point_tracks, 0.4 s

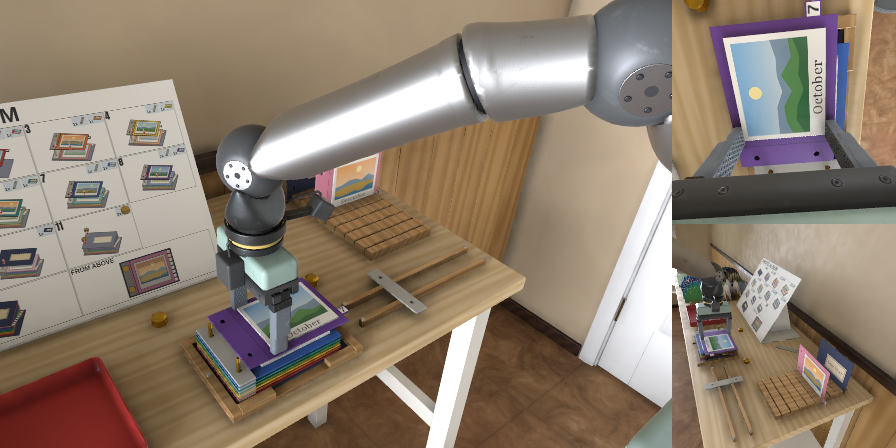R -99 122 701, -5 84 53, 61 45 -65, 87. Camera 536, 6 -84 -53
0: (254.9, 241.2, 0.637)
1: (236.5, 296.5, 0.736)
2: (280.0, 344.4, 0.666)

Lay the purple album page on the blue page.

0: (254.6, 231.1, 0.629)
1: (237.9, 290.4, 0.725)
2: (277.7, 333.5, 0.662)
